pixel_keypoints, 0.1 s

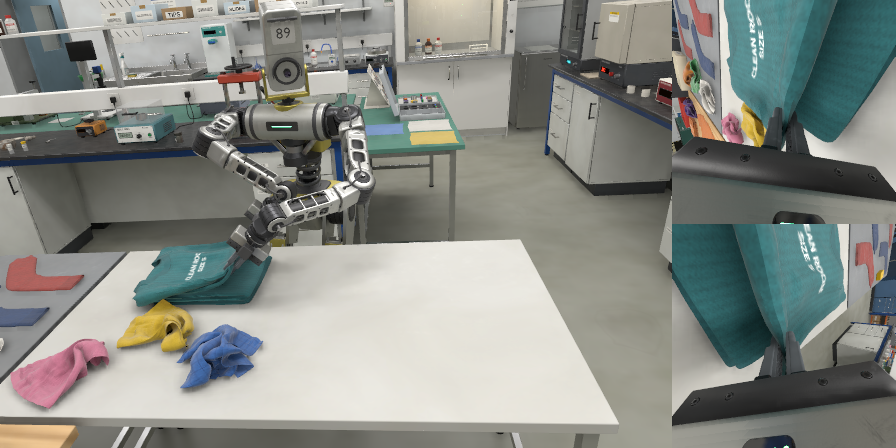R -282 45 1543, -63 67 39, -77 -60 -20, 7. L -300 124 1378, -63 67 39, 77 60 21, 7. Base. Camera 1571, -8 -90 -42

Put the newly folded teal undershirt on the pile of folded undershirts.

R438489504418529503414524504 L425531504403574503397568505 B500500500
